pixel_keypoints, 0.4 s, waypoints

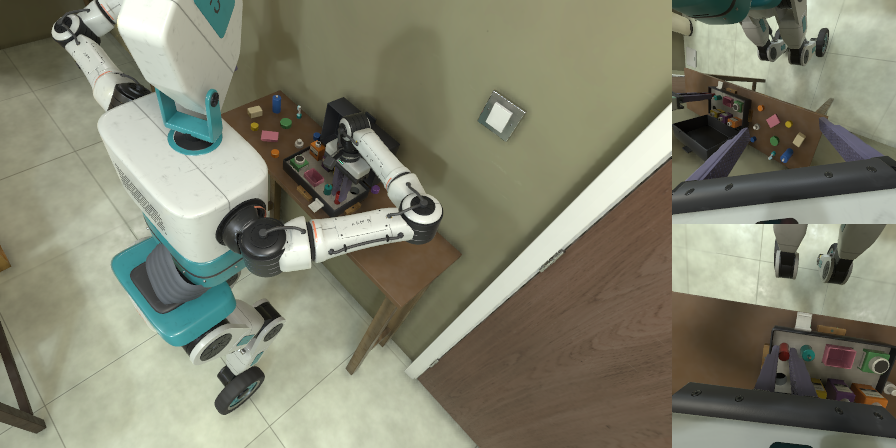R 10 -88 1192, -14 57 81, -66 -66 35, 19. L -357 -460 1199, 24 75 61, -86 -12 49, 128. Base. Camera 980, 14 -57 -81

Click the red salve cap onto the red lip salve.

R509413501505458503500451498 L390208503385264509417279507 B500500500
